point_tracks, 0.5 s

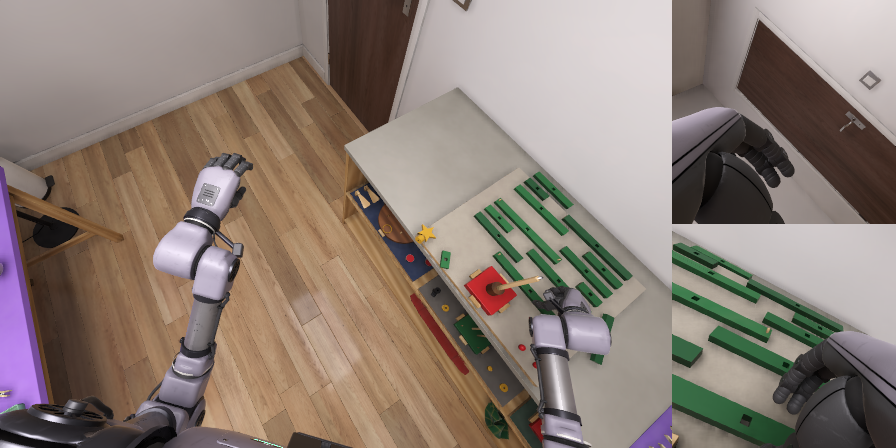R 607 218 778, -6 21 98, 89 -43 15, 35, tips 15 22 124, 23 73 125, 5 72 125, -11 40 67, -27 38 60. L -214 -105 617, 8 -38 92, -29 88 38, 42, tips 15 -18 124, 23 -76 125, 5 -75 125, -13 -76 122, -34 -76 109. Base. Head 13 69. Camera 882, 0 -36 -93
0: (582.9, 300.7, 0.661)
1: (535.6, 302.2, 0.774)
2: (550.4, 293.3, 0.782)
3: (0.015, 0.022, 0.124)
4: (0.023, 0.073, 0.125)
5: (0.005, 0.072, 0.125)
6: (-0.011, 0.040, 0.067)
7: (-0.027, 0.038, 0.060)
10: (217.5, 191.6, 0.507)
11: (240.6, 190.1, 0.629)
12: (244.8, 164.7, 0.605)
13: (0.015, -0.018, 0.124)
14: (0.023, -0.076, 0.125)
15: (0.005, -0.075, 0.125)
16: (-0.013, -0.076, 0.122)
17: (-0.034, -0.076, 0.109)
base: (0.000, 0.000, 0.000)
head: (0.233, 1.200)

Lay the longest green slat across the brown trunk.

0: (585.6, 295.6, 0.667)
1: (538.8, 300.1, 0.778)
2: (552.2, 290.0, 0.788)
7: (-0.027, 0.038, 0.059)
10: (217.4, 191.7, 0.507)
11: (240.5, 190.3, 0.629)
12: (244.7, 164.9, 0.606)
14: (0.023, -0.075, 0.125)
16: (-0.014, -0.076, 0.122)
